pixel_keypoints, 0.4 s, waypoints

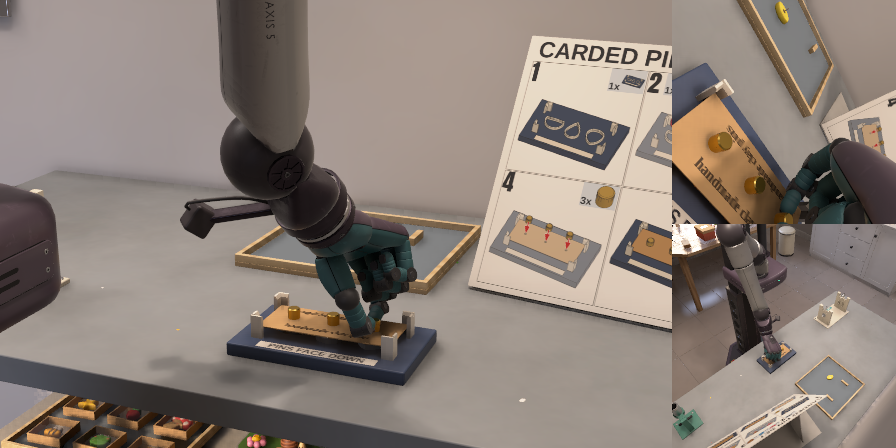R 41 102 982, 36 92 17, 32 -29 90, 1, tips 18 35 106, 18 57 108, 7 45 63, -10 43 56, -22 41 51. Base. Camera 426, 0 -95 -31

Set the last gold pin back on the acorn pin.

R497486500537668496545650504t500495500i499506500m500499503r500499501l501499501
